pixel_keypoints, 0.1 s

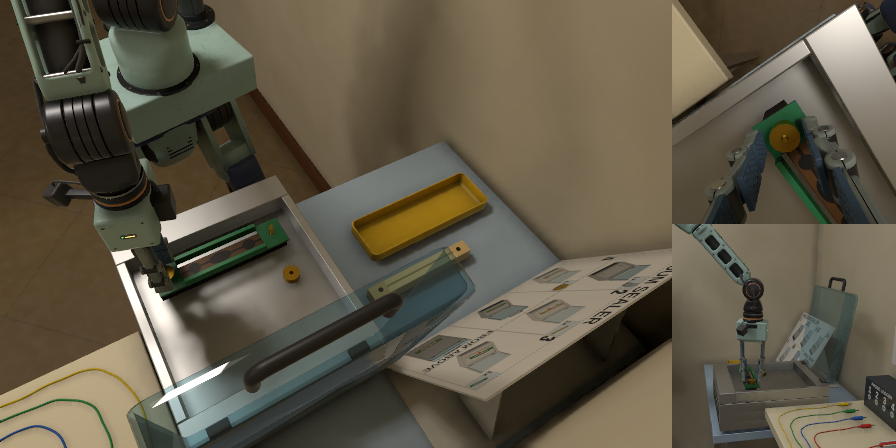R -257 64 726, -3 58 82, -21 -80 56, 37. Base. Camera 805, 4 -58 -81

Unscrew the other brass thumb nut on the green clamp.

R303493500316587500335540500 B500500500
